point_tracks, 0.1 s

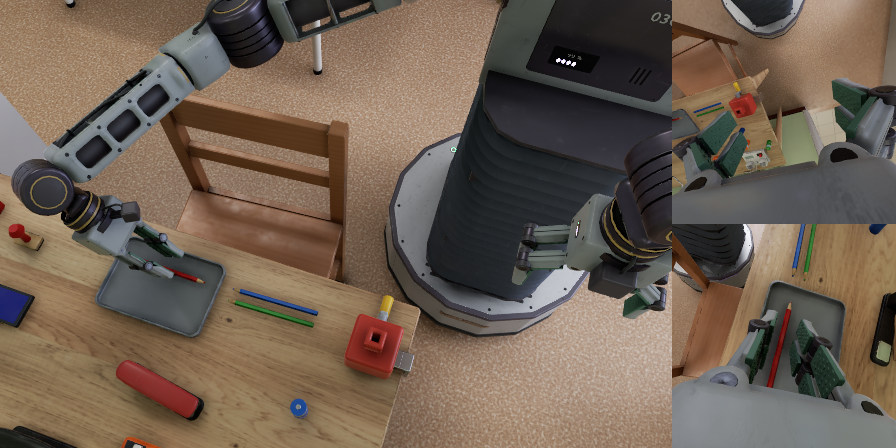R -301 62 997, 56 51 65, -33 86 -39, 28. L 273 65 658, 1 41 91, 95 29 -14, 112. Camera 987, 0 -41 -91
0: (103.9, 223.9, 0.919)
1: (167.3, 246.9, 1.006)
2: (154.9, 271.5, 0.988)
10: (620.8, 239.6, 0.548)
11: (632.7, 297.6, 0.649)
12: (516.6, 262.5, 0.667)

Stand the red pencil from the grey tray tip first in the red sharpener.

0: (104.5, 225.0, 0.922)
1: (167.6, 247.8, 1.010)
2: (155.2, 272.4, 0.991)
10: (620.9, 239.4, 0.548)
11: (632.7, 297.6, 0.649)
12: (516.6, 262.5, 0.667)
